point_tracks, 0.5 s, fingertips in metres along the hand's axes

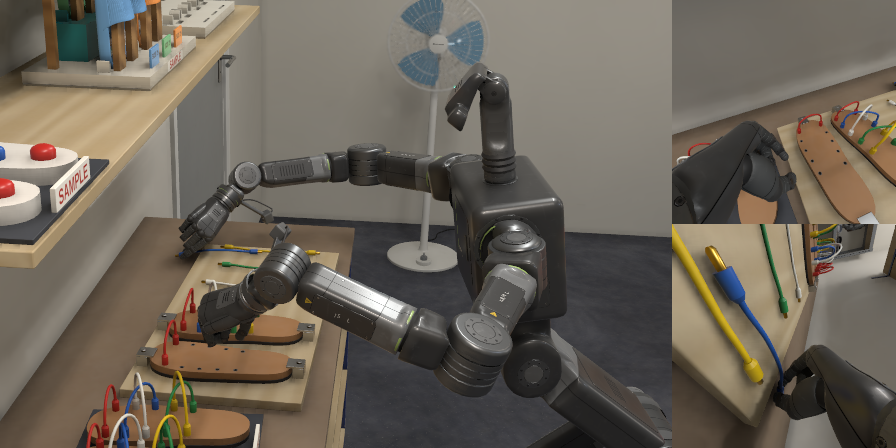R -349 66 2232, -69 65 32, -10 36 -93, 0, tips 15 36 124, 16 58 126, 6 44 64, -9 41 57, -21 40 52. L -178 181 1595, 2 65 76, 99 7 -8, 9, tips 15 -29 124, 15 -64 125, 6 -43 74, -10 -40 66, -22 -39 59. Base. Camera 911, 3 -93 -37
0: (218.5, 217.7, 2.194)
1: (186.0, 249.8, 2.242)
2: (183.9, 253.1, 2.223)
3 thumb: (0.015, 0.036, 0.124)
4 index: (0.016, 0.058, 0.126)
5 middle: (0.006, 0.044, 0.064)
6 ring: (-0.009, 0.041, 0.057)
7 little: (-0.021, 0.040, 0.052)
10: (219.8, 289.0, 1.504)
11: (236.6, 332.8, 1.594)
12: (219.1, 331.5, 1.596)
13 thumb: (0.015, -0.029, 0.124)
14 index: (0.015, -0.064, 0.125)
15 middle: (0.006, -0.043, 0.074)
16 ring: (-0.010, -0.040, 0.066)
17 little: (-0.022, -0.039, 0.059)
base: (0.000, 0.000, 0.000)

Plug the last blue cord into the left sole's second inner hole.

0: (219.7, 190.2, 2.163)
1: (193.4, 228.0, 2.215)
2: (189.5, 229.8, 2.197)
3 thumb: (0.016, 0.046, 0.121)
4 index: (0.017, 0.049, 0.123)
5 middle: (0.006, 0.045, 0.063)
6 ring: (-0.010, 0.042, 0.056)
7 little: (-0.021, 0.041, 0.051)
10: (220.0, 288.9, 1.504)
11: (236.6, 332.7, 1.594)
12: (219.2, 331.4, 1.596)
15 middle: (0.006, -0.043, 0.073)
16 ring: (-0.010, -0.041, 0.066)
17 little: (-0.021, -0.039, 0.059)
